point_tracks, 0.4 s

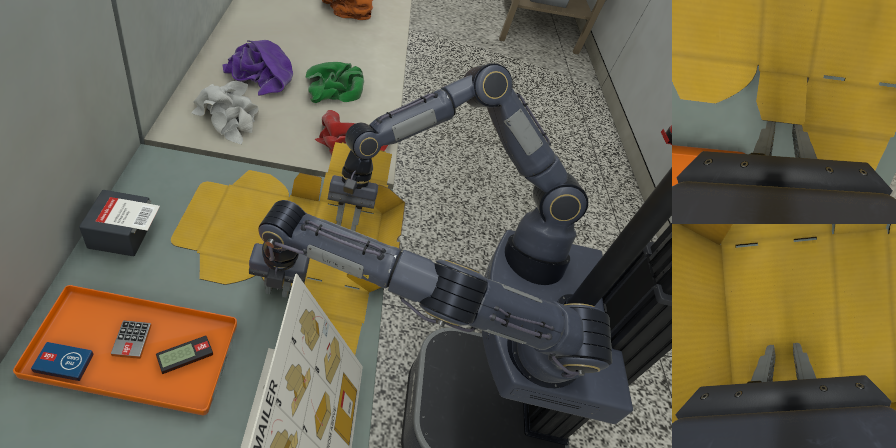R 24 9 1282, -17 88 45, -98 -20 3, 25. L -123 136 1102, -13 60 79, 98 20 1, 24. Base. Camera 958, 11 -67 -73
0: (353.9, 181.7, 1.228)
1: (354.0, 228.4, 1.281)
2: (335.8, 224.6, 1.283)
10: (279.2, 256.4, 1.008)
11: (286.8, 290.1, 1.103)
12: (266.1, 285.8, 1.102)
base: (0.000, 0.000, 0.000)

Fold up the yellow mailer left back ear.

0: (352.9, 186.4, 1.238)
1: (353.3, 232.5, 1.292)
2: (335.2, 228.9, 1.293)
10: (278.9, 255.4, 1.013)
11: (287.3, 288.1, 1.109)
12: (266.6, 283.7, 1.109)
